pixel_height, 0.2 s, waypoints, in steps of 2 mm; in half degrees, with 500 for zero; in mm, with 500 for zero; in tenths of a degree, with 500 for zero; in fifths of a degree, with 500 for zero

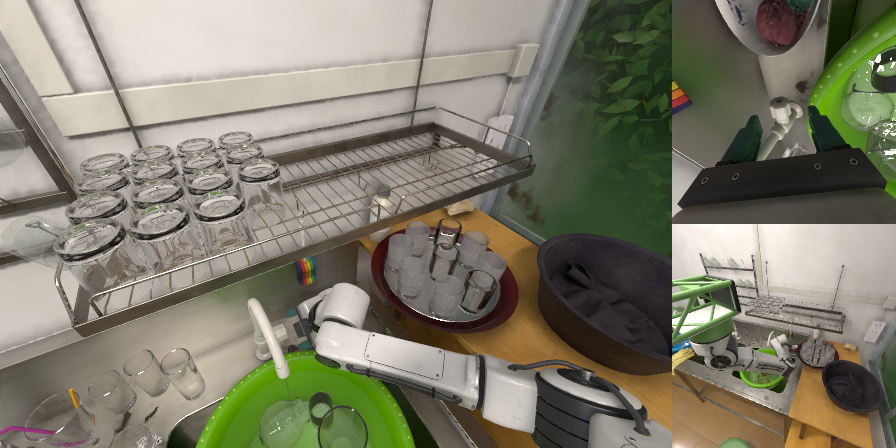R -90 632 397, -49 81 32, 43 55 -72, 65. Base. Head -15 38. Camera 1015, 0 62 79, 100 0 0

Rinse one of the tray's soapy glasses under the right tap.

R315328207505499487504 B500500500
